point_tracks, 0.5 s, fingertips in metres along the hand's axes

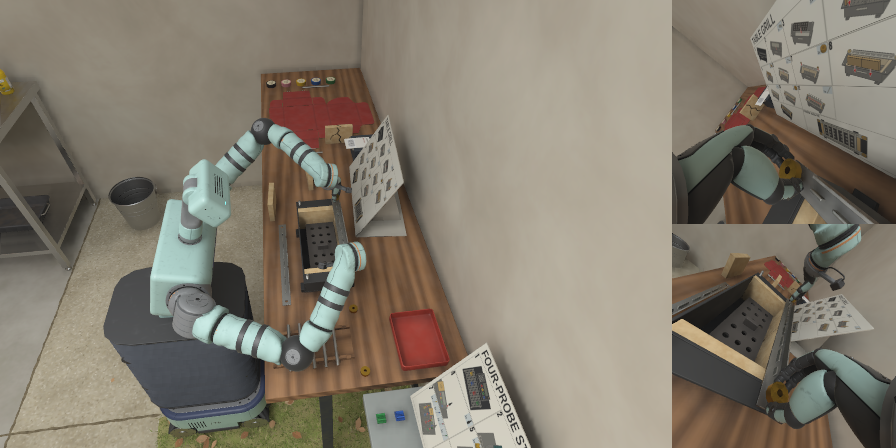R 44 141 1298, 0 70 71, 19 -70 69, 19, tips 12 24 104, 20 56 105, 5 55 105. L -2 -99 1533, 0 70 72, -19 70 -69, 20, tips 13 -24 104, 20 -56 105, 5 -56 105. Base. Camera 2026, 0 -70 -72
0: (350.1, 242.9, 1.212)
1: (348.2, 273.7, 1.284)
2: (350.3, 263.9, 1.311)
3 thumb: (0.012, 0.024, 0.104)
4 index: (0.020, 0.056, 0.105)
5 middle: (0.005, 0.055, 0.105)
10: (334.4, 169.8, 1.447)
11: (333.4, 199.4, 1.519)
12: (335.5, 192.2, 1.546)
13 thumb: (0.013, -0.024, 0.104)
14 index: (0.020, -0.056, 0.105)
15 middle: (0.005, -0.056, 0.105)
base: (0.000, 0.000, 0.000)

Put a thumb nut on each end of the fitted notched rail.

0: (350.0, 243.4, 1.214)
1: (348.0, 272.2, 1.292)
2: (350.0, 266.2, 1.308)
3 thumb: (0.013, 0.028, 0.103)
4 index: (0.019, 0.053, 0.104)
5 middle: (0.005, 0.053, 0.104)
10: (334.5, 170.2, 1.448)
11: (333.6, 198.4, 1.525)
12: (335.5, 193.9, 1.542)
13 thumb: (0.013, -0.028, 0.103)
14 index: (0.020, -0.054, 0.104)
15 middle: (0.005, -0.054, 0.104)
